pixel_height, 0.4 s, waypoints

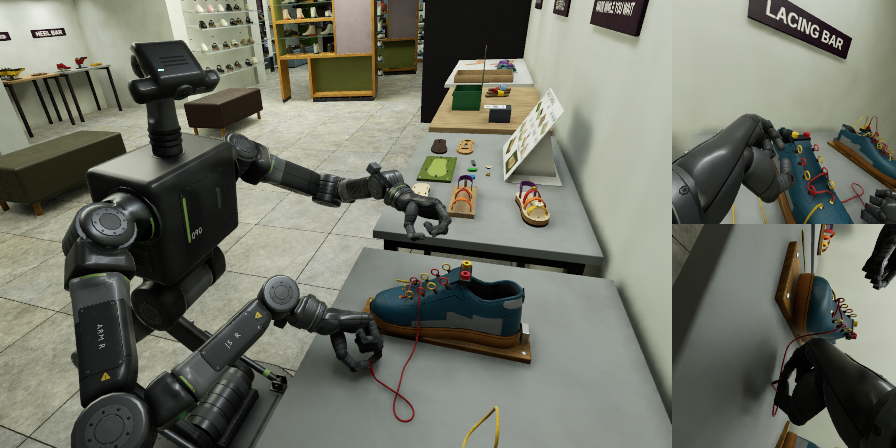R 34 588 523, 47 64 -61, 79 0 61, 0, tips 18 37 106, 19 52 107, 7 45 63, -10 43 56, -22 42 51. L 170 443 729, -8 51 -86, -86 40 31, 5, tips 18 -33 106, 18 -61 108, 6 -43 74, -10 -41 67, -21 -39 60. Base. Camera 607, -3 47 88, 100 6 0

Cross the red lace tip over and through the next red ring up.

R373368018t501507496i501493496m500500500r501499501l500500500 L428239164501499500499i500500500m500499501r500500501l500500500 B500500500
